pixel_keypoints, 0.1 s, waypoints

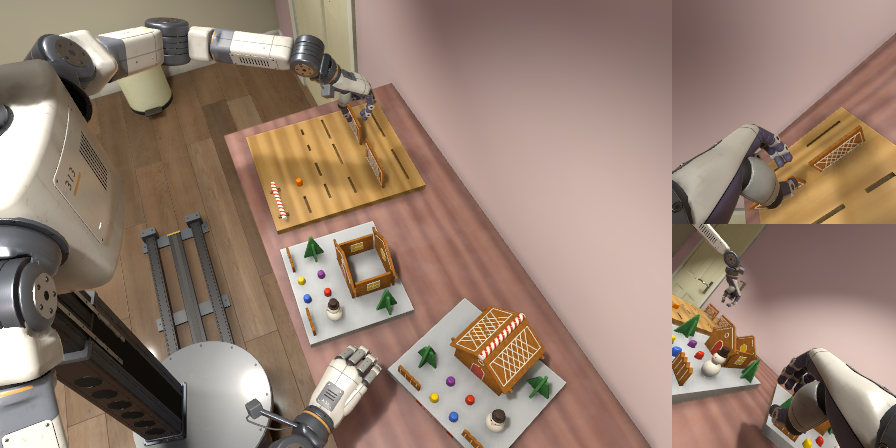R 36 269 988, 43 -3 90, 38 -90 -21, 30, tips 15 24 124, 21 69 126, 4 69 125, -12 70 122, -27 72 109. L 53 -277 1327, 7 59 81, -96 26 -11, 22, tips 16 -28 124, 24 -65 125, 7 -65 125, -10 -40 66, -21 -39 59. Base. Camera 1070, -7 -58 -81

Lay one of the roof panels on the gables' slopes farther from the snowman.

R490739501512728501523691500t500500500i500499500r500501500l500500500 L514262547507322542524316543t500501500i500500500m500500500r500500499l500500500 B500500500
